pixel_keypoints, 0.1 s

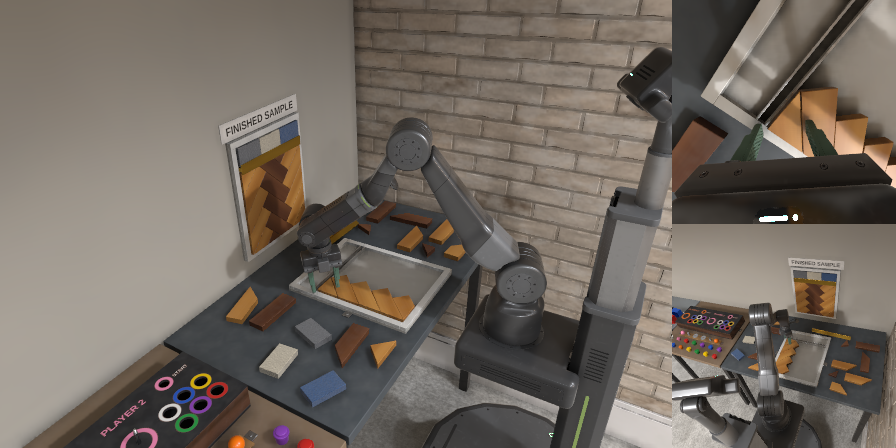R -32 182 1532, 11 86 50, 97 -20 12, 60. Base. Camera 946, -5 -87 -49

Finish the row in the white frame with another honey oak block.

R483539500474594500502584500 B500500500
